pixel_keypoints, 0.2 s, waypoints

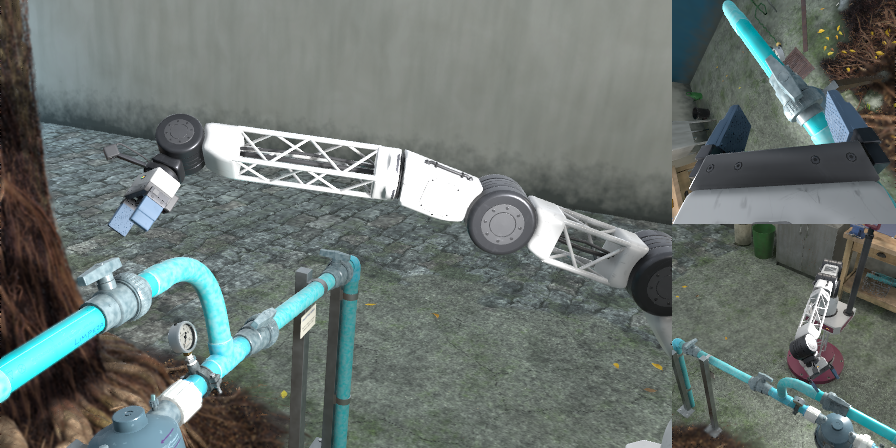R -375 -2 1319, -41 80 -43, -61 11 79, 94. Camera 1742, 6 -94 -34

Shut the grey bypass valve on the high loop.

R323424496302496497276504495
